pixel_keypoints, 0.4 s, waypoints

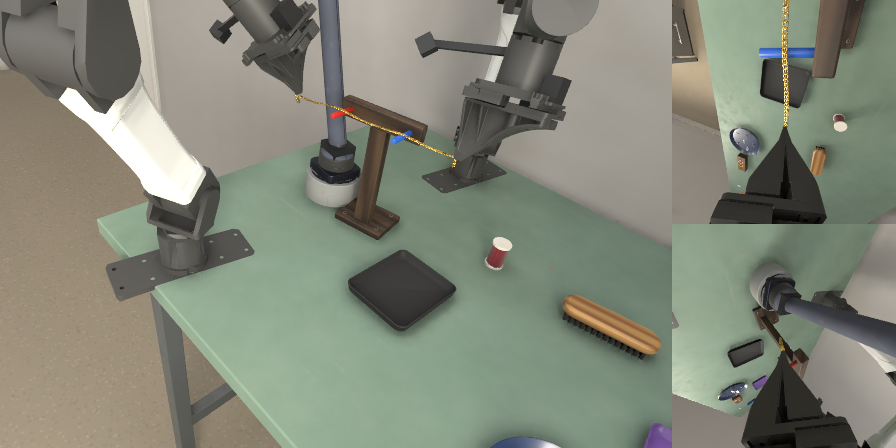R -61 -205 699, 57 61 55, 47 -79 39, 0. L 160 -93 598, -24 91 34, 67 -10 74, 0. Camera 1279, 12 -79 -60

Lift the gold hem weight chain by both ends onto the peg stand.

R410240557459343528467331530 L640298515611425547602429550
